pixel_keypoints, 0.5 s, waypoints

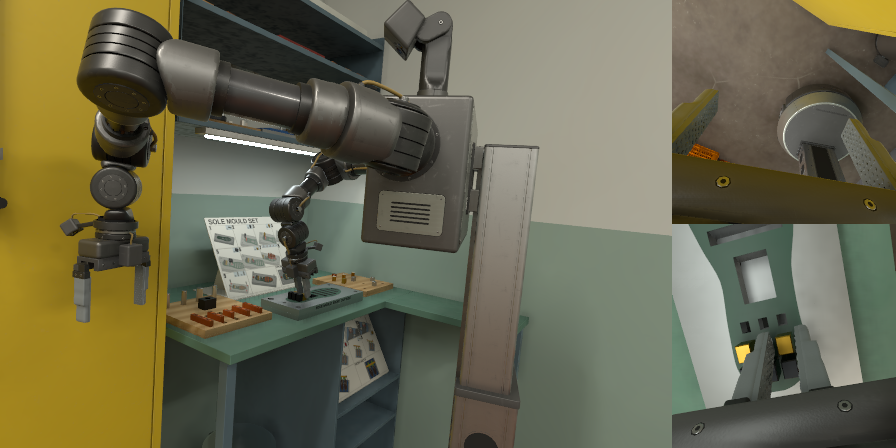R -104 222 1385, 13 92 36, 81 12 -58, 20. L -392 144 753, -8 99 9, 33 -6 94, 110. Base. Camera 409, 8 -99 -9

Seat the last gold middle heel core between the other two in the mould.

R469531531469580527479582528 L281520500 B500500500
